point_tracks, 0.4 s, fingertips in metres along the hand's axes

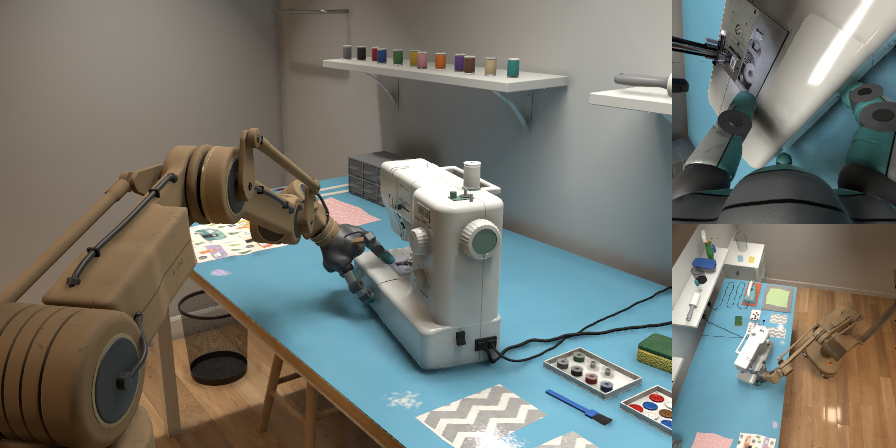R 67 96 1426, 67 61 41, -68 73 2, 102, tips 0 -44 128, 61 35 118, -60 35 119. Camera 600, -2 -95 -31
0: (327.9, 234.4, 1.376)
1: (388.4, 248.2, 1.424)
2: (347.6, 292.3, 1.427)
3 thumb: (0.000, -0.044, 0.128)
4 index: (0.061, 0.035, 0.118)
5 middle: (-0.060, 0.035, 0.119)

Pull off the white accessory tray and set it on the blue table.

0: (332.0, 235.2, 1.380)
1: (388.7, 253.7, 1.429)
2: (352.2, 291.1, 1.429)
3 thumb: (0.000, -0.005, 0.116)
4 index: (0.057, 0.033, 0.120)
5 middle: (-0.058, 0.034, 0.120)
